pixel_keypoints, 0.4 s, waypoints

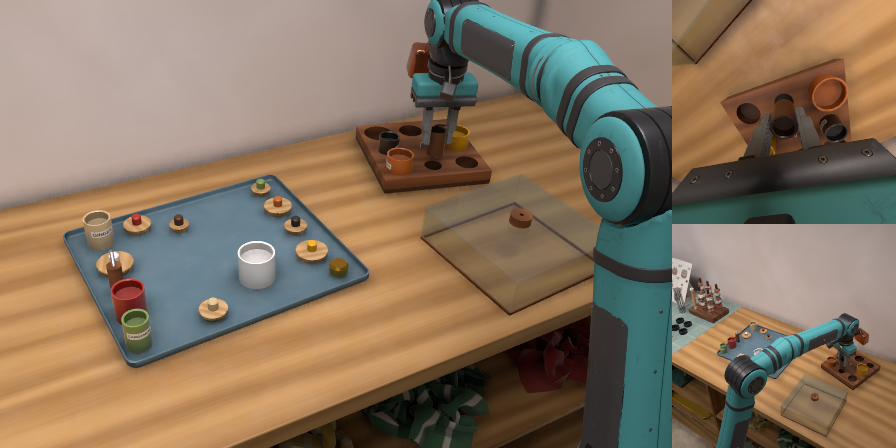R 191 -165 1348, -4 81 59, -99 4 -13, 32. Base. Camera 748, 4 -81 -59

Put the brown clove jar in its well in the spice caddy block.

R604316521602400519591400522 B500500500
